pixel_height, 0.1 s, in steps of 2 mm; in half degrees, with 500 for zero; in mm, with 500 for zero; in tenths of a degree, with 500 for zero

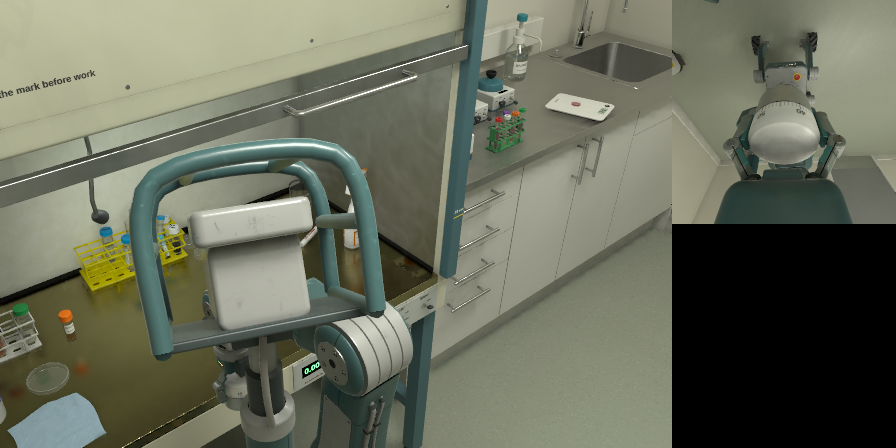R -178 917 860, 1 100 0, 78 -1 62, 61. Base. Camera 1941, 0 55 84, 100 0 0

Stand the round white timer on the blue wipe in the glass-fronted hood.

R238388512500500500494
